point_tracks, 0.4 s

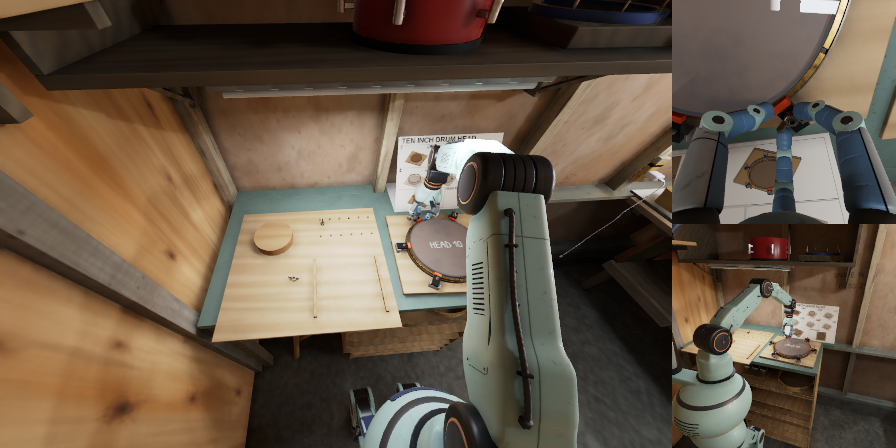R 324 -35 868, 0 65 76, -82 -44 37, 24, tips 0 -21 147, 17 10 146, -17 10 147. Base. Head -5 50. Camera 708, 0 -64 -77
0: (428.4, 190.5, 0.776)
1: (424.1, 216.3, 0.860)
2: (413.1, 211.5, 0.876)
3: (0.000, -0.021, 0.147)
4: (0.017, 0.010, 0.146)
5: (-0.017, 0.010, 0.147)
base: (0.000, 0.000, 0.000)
head: (-0.088, 0.872)

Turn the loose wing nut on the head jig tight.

0: (426.7, 191.2, 0.774)
1: (418.6, 218.9, 0.851)
2: (415.2, 210.4, 0.880)
3: (0.000, -0.020, 0.146)
4: (0.018, 0.011, 0.147)
5: (-0.018, 0.011, 0.146)
head: (-0.086, 0.872)
